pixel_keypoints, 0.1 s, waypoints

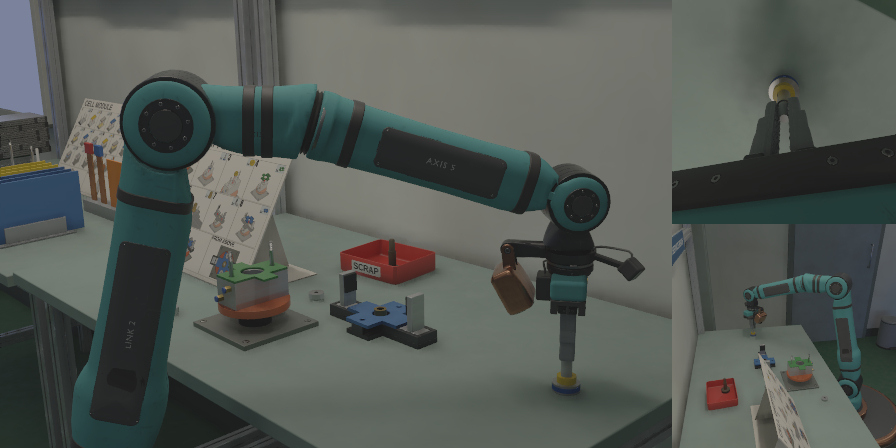R 331 180 1275, 4 96 26, -27 26 -93, 11. Camera 584, -4 -96 -26

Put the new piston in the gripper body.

R731563499729677495728686503
